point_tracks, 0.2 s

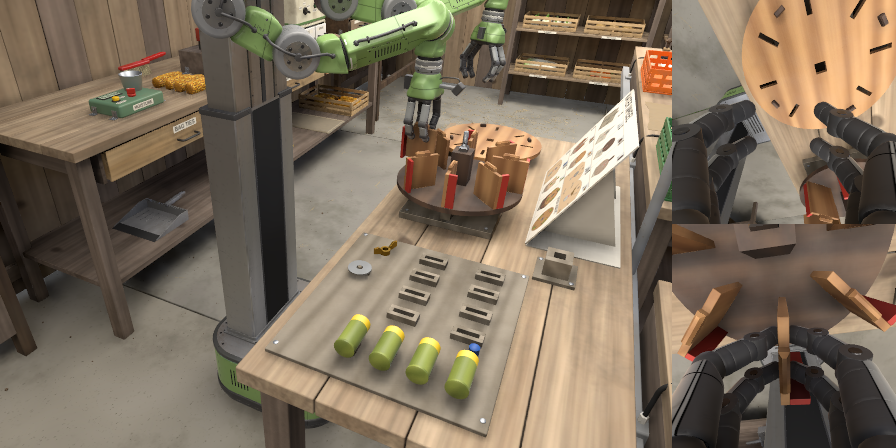R 204 -216 1212, -3 87 50, -53 41 -74, 1, tips 18 -8 145, 18 8 146, -18 8 146, -18 -9 146. L 425 -440 1495, -11 90 43, 69 38 -61, 50, tips 18 33 147, 18 -33 147, -18 -33 147, -18 33 147. Base. Camera 1414, 1 -86 -52
0: (425.3, 83.3, 1.152)
1: (421.3, 132.2, 1.220)
2: (417.8, 134.6, 1.204)
3: (0.018, -0.008, 0.145)
4: (0.018, 0.008, 0.146)
5: (-0.018, 0.008, 0.146)
6: (-0.018, -0.009, 0.146)
10: (487.9, 31.9, 1.444)
11: (488.3, 77.1, 1.474)
12: (468.0, 72.3, 1.517)
13: (0.018, 0.033, 0.147)
14: (0.018, -0.033, 0.147)
15: (-0.018, -0.033, 0.147)
16: (-0.018, 0.033, 0.147)
base: (0.000, 0.000, 0.000)

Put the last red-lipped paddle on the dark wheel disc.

0: (424.2, 89.0, 1.161)
1: (419.9, 137.4, 1.228)
2: (417.2, 139.8, 1.213)
3: (0.018, -0.009, 0.146)
4: (0.018, 0.009, 0.146)
5: (-0.018, 0.009, 0.146)
10: (488.0, 31.9, 1.444)
11: (488.5, 77.1, 1.474)
12: (468.0, 72.4, 1.517)
